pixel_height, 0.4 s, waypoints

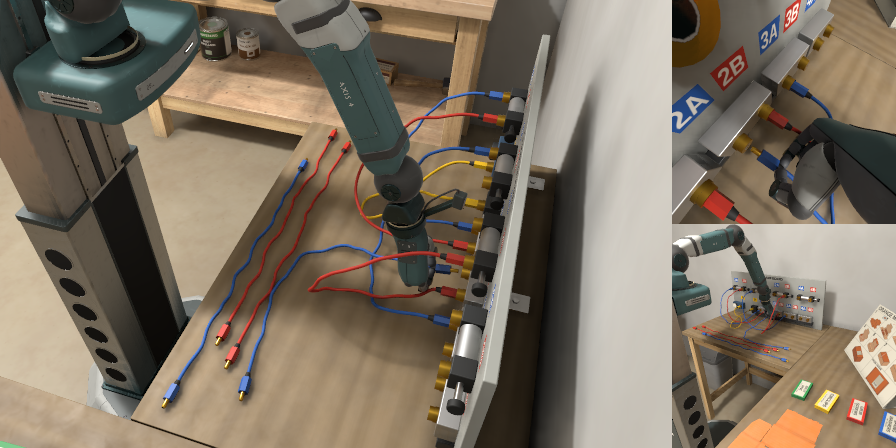R 173 822 700, 42 77 47, -21 59 -78, 0, tips 18 35 107, 19 50 108, 6 45 62. Base. Camera 874, 0 71 71, 100 0 0

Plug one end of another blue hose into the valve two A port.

R430268053500498500500t504526482i506477478m500500500 B500500500
